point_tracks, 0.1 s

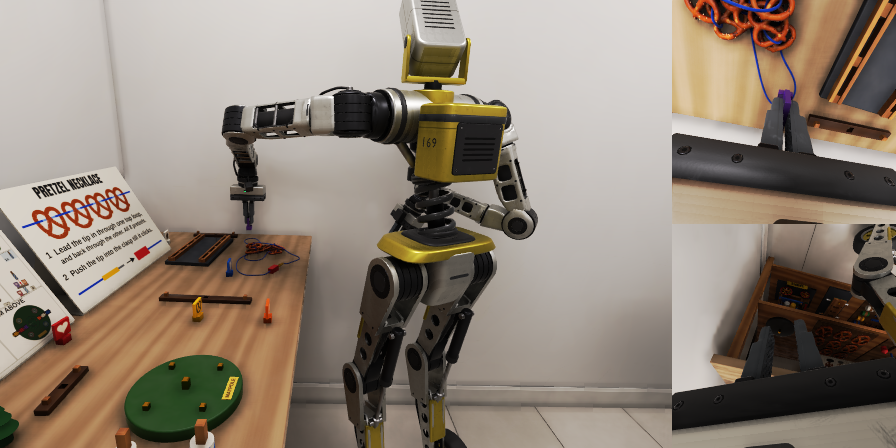R 187 61 1237, -48 83 29, 38 49 -78, 25. L -302 -14 1281, -4 96 28, -100 -3 -4, 5. Base. Camera 1208, 4 -96 -27
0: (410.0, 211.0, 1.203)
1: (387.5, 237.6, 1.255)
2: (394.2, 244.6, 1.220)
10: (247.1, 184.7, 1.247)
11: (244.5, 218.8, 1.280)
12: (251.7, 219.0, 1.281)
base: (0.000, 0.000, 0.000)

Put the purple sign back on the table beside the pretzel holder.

10: (237.7, 191.3, 1.220)
11: (236.1, 226.0, 1.252)
12: (242.0, 226.1, 1.253)
